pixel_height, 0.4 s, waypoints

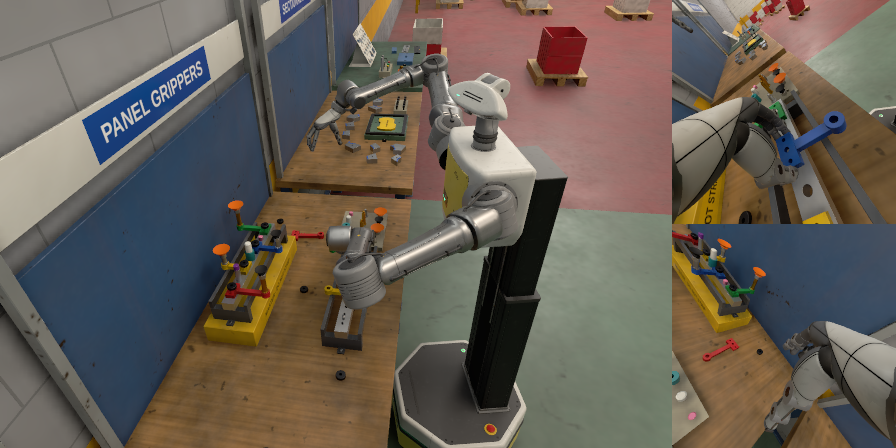R -80 801 1674, 0 100 0, -97 0 -25, 104, tips 9 -10 133, 25 112 135, 7 113 135, -11 113 131. L 11 1025 1167, 3 100 -1, -17 -1 -99, 50, tips 13 -18 134, 27 -84 135, 8 -85 135, -12 -47 60. Base. Camera 1134, -3 58 81, 100 5 0

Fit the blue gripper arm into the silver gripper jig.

R325144333t500500500i500500500r500500500 L353268098500500500485t502464490i498519496m499519495r500500500 B500500500
